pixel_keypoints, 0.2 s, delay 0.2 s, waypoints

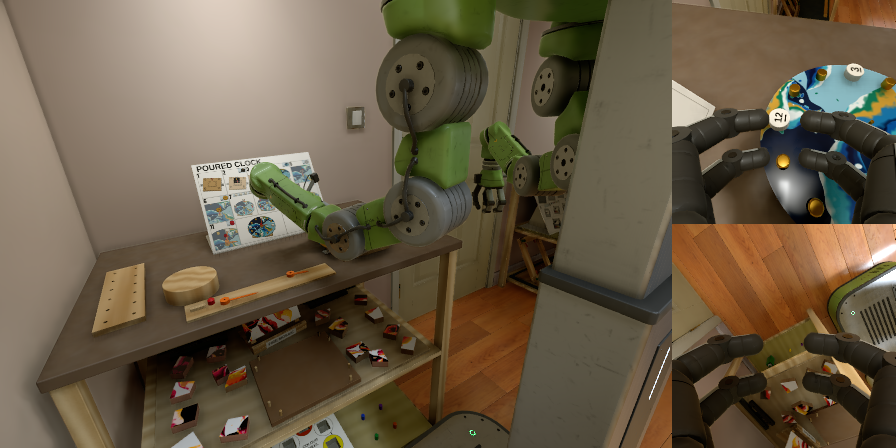R 525 -44 1052, 5 94 34, 1 34 -94, 30, tips 18 -23 131, 18 23 131, -18 23 131, -18 -23 131. L -13 -17 933, 67 37 65, 60 24 -76, 23, tips 18 20 131, 18 -19 130, -18 -19 131, -18 21 131. Base. Camera 1211, -5 -94 -34

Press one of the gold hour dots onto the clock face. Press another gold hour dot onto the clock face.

R654409484646459485654464485t500500500i500500500m500500500r500500500 L466442481t500500500i500500500m500500500r500498500 B500499500
